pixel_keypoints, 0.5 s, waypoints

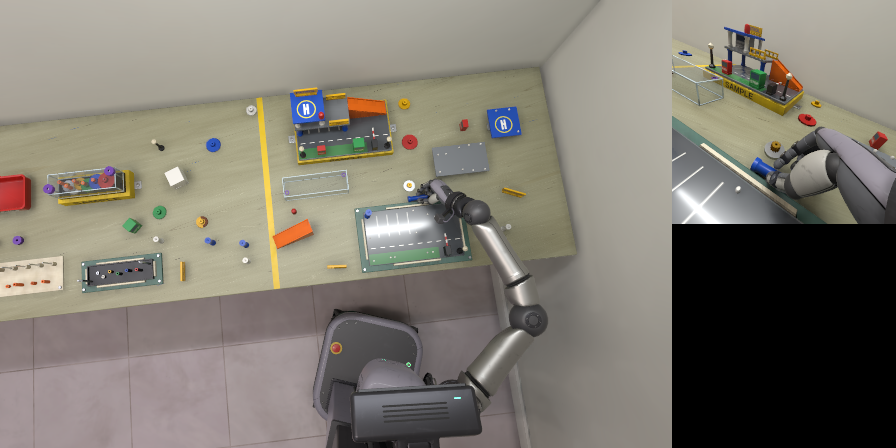R 248 -81 1324, -52 23 82, -18 -97 16, 0, tips 13 30 104, 13 48 105, 5 36 62, -8 34 55. Base. Camera 1319, 0 -16 -99

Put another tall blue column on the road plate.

R612439503t500501500i500500500m500500500r500500499 B500499500
